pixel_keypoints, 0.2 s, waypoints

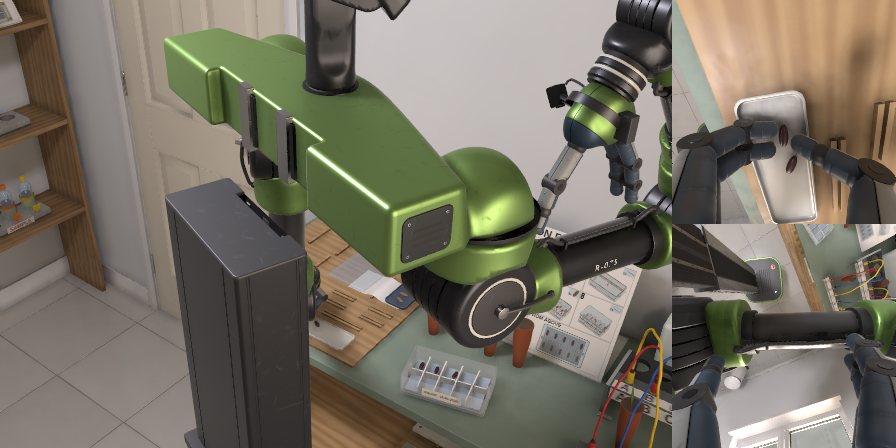R 298 -24 937, 0 85 53, 85 -28 45, 126, tips 0 -75 146, 12 74 147, -12 74 147. L -79 241 1976, 1 85 53, 80 -32 50, 12, tips 0 15 129, 12 -14 130, -12 -14 131. Base. Camera 2128, 0 -84 -54

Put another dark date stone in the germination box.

R762333500 L467585501474637502462645500t500500500i500500499m500500500 B500500500
